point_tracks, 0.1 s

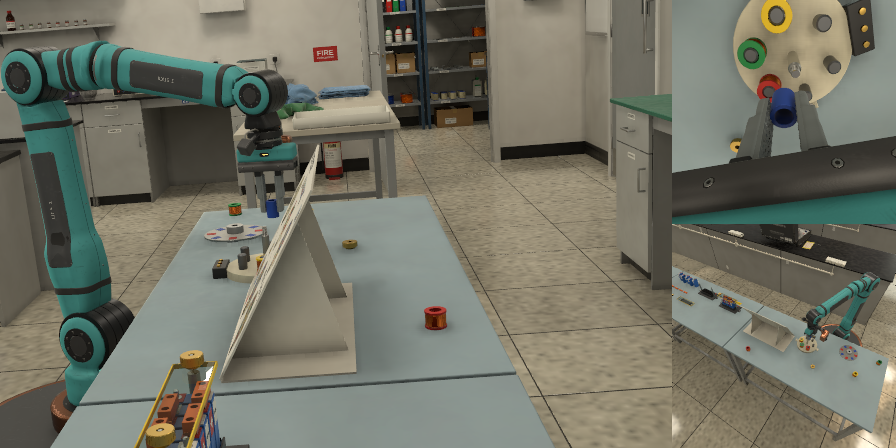R -127 -37 1748, 8 97 24, -99 4 16, 22. Base. Camera 488, -8 -97 -23
0: (265.2, 144.8, 1.719)
1: (281.6, 204.1, 1.744)
2: (260.9, 205.0, 1.751)
base: (0.000, 0.000, 0.000)

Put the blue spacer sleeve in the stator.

0: (256.4, 149.9, 1.709)
1: (267.1, 209.8, 1.735)
2: (257.3, 210.2, 1.738)
